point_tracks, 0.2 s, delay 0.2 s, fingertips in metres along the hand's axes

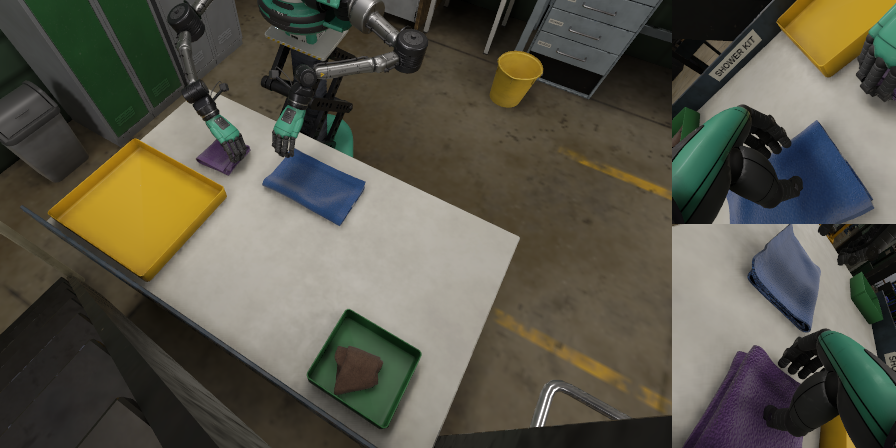R -349 -246 1299, -8 63 78, 85 45 -28, 49, tips 15 15 124, 21 79 125, 4 79 125, -13 79 122, -28 80 109. L -153 -245 1186, 0 50 87, 54 -73 42, 37, tips 15 -21 125, 21 -72 125, 4 -73 125, -13 -73 122, -28 -75 109. Base. Camera 1044, 1 -50 -86
0: (227.3, 121.4, 1.206)
1: (224.6, 146.8, 1.308)
2: (240.2, 154.8, 1.289)
3 thumb: (0.015, 0.015, 0.124)
4 index: (0.021, 0.079, 0.125)
5 middle: (0.004, 0.079, 0.125)
6 ring: (-0.013, 0.079, 0.122)
7 little: (-0.028, 0.080, 0.109)
10: (281.0, 115.8, 1.082)
11: (291.0, 138.5, 1.198)
12: (280.2, 150.3, 1.174)
13 thumb: (0.015, -0.021, 0.125)
14 index: (0.021, -0.072, 0.125)
15 middle: (0.004, -0.073, 0.125)
16 ring: (-0.013, -0.073, 0.122)
17 little: (-0.028, -0.075, 0.109)
base: (0.000, 0.000, 0.000)

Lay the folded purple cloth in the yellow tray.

0: (222.3, 113.0, 1.182)
1: (226.4, 140.6, 1.289)
2: (238.8, 148.6, 1.255)
7 little: (-0.028, 0.081, 0.109)
13 thumb: (0.015, -0.021, 0.124)
14 index: (0.021, -0.073, 0.125)
15 middle: (0.004, -0.072, 0.125)
